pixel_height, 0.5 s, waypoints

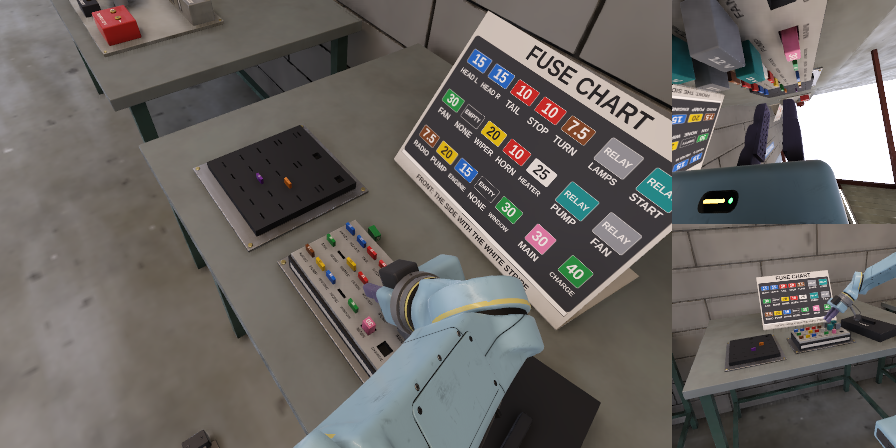R 59 485 286, -40 70 60, -84 -2 -54, 17. Base. Camera 585, 1 78 63, 100 -2 0

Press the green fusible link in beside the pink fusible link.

R376223095443507466500 B500500500
